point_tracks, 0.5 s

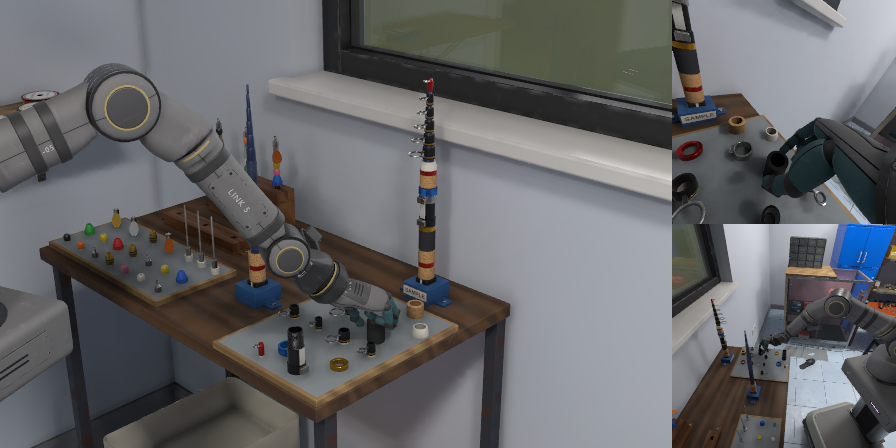R 60 152 1473, 15 61 77, 96 9 -26, 22, tips 13 16 105, 13 63 105, 6 36 62. Base. Camera 748, -2 -92 -38
0: (364.2, 277.3, 1.380)
1: (361.1, 320.3, 1.479)
2: (387.3, 323.5, 1.468)
3: (0.013, 0.016, 0.105)
4: (0.013, 0.063, 0.105)
5: (0.006, 0.036, 0.062)
base: (0.000, 0.000, 0.000)

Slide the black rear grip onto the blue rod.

0: (364.2, 277.6, 1.380)
1: (364.3, 320.9, 1.477)
2: (384.1, 323.3, 1.469)
3: (0.012, 0.022, 0.105)
4: (0.013, 0.058, 0.105)
